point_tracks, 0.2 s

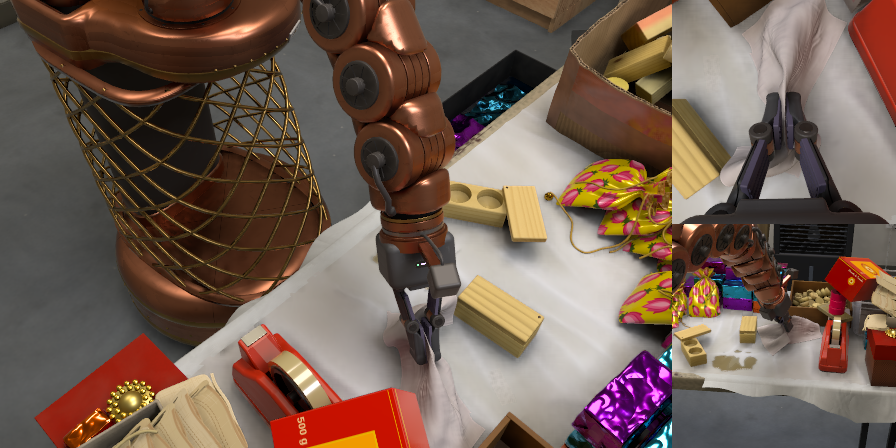R 97 134 678, 13 94 33, -97 19 -15, 2. Camera 1413, 0 -64 -77
0: (413.6, 244.2, 0.638)
1: (433.2, 343.3, 0.679)
2: (413.8, 347.8, 0.676)

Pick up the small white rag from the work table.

0: (395.2, 205.8, 0.631)
1: (417.1, 306.8, 0.674)
2: (399.8, 311.4, 0.671)
